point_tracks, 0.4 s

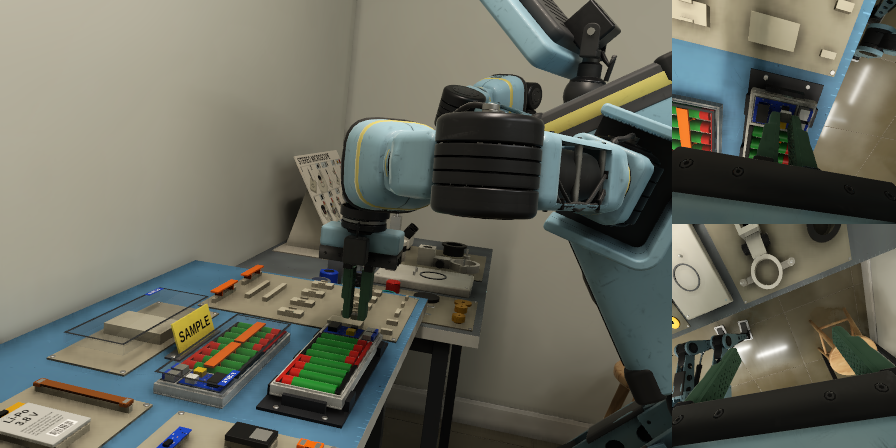R 461 -125 1649, -9 98 18, 40 -13 91, 110. L 28 124 907, -9 98 18, 96 14 -25, 11. Base. Camera 341, 9 -98 -18
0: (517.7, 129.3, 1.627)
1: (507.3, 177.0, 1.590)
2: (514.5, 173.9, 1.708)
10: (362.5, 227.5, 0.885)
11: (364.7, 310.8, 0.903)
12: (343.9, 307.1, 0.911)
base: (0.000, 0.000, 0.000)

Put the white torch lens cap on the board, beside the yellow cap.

0: (517.6, 129.4, 1.628)
1: (507.2, 177.1, 1.591)
2: (514.5, 174.0, 1.709)
10: (361.5, 231.2, 0.887)
11: (362.0, 313.9, 0.905)
12: (344.6, 310.8, 0.912)
